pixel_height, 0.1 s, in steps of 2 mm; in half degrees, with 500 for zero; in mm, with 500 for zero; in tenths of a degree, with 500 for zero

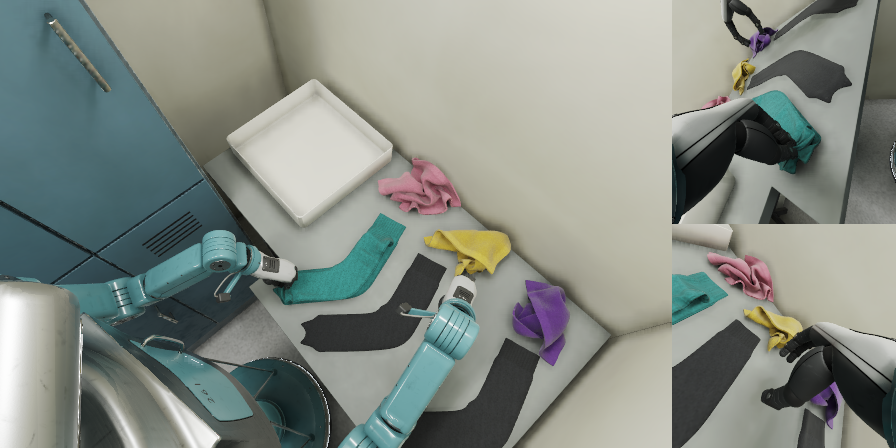R 192 841 201, 0 100 0, 58 0 82, 60, tips 15 9 124, 21 84 125, 4 84 125. L -190 907 271, -4 100 0, -100 -4 -4, 0, tips 15 -38 126, 21 -51 126, 6 -44 125. Base. Camera 1744, -6 90 43, 100 7 0

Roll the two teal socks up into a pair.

R449302451500500500499t500500500i500500500m500501500 L286282422499501510501t503467484i497522490m499507496 B500500500
